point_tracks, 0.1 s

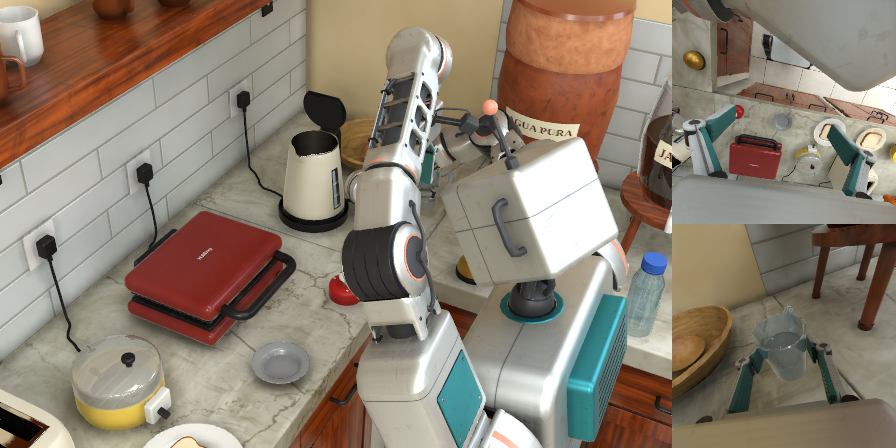R 239 -99 2222, 65 -6 76, 70 43 -57, 65. L 118 -34 1425, -2 81 58, -46 51 -73, 144. Camera 1262, 2 -81 -58
0: (399.5, 186.1, 2.131)
1: (414.4, 178.4, 2.246)
2: (439.3, 191.4, 2.198)
10: (411.0, 140.4, 1.355)
11: (385.1, 228.1, 1.366)
12: (424.7, 179.7, 1.485)

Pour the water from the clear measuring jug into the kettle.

0: (399.6, 186.1, 2.131)
1: (416.3, 179.2, 2.243)
2: (437.5, 190.4, 2.202)
10: (411.0, 140.4, 1.355)
11: (385.3, 228.2, 1.366)
12: (424.8, 179.7, 1.485)
